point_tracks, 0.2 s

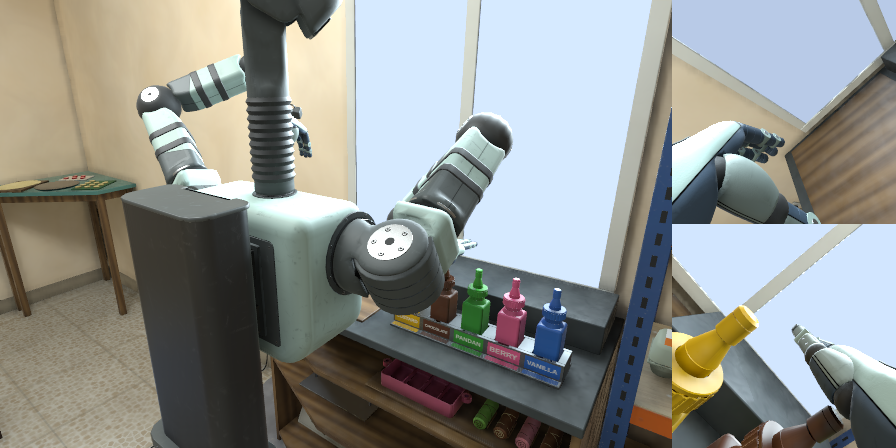R 276 112 1046, 32 71 62, 55 -68 49, 25, tips 47 87 62, 22 121 82, 4 129 86, -15 122 82. L -101 -179 1165, 2 95 32, -50 29 -82, 81, tips 13 10 103, 18 -89 104, 3 -89 105, -11 -90 102. Base. Camera 593, -2 -95 -32
0: (441.7, 235.1, 0.971)
1: (446.1, 276.9, 1.035)
2: (454.1, 263.2, 1.057)
3: (0.047, 0.087, 0.062)
4: (0.022, 0.121, 0.082)
5: (0.004, 0.129, 0.086)
6: (-0.015, 0.122, 0.082)
10: (294.9, 109.4, 1.126)
11: (286.1, 158.9, 1.124)
12: (307.6, 152.8, 1.206)
13: (0.013, 0.010, 0.103)
14: (0.018, -0.089, 0.104)
15: (0.003, -0.089, 0.105)
16: (-0.011, -0.090, 0.102)
base: (0.000, 0.000, 0.000)

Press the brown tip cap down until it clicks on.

0: (441.5, 240.5, 0.974)
1: (445.6, 281.8, 1.038)
2: (453.6, 268.1, 1.060)
5: (0.004, 0.128, 0.086)
6: (-0.015, 0.123, 0.081)
10: (294.9, 109.4, 1.126)
11: (286.1, 158.9, 1.124)
12: (307.5, 152.8, 1.206)
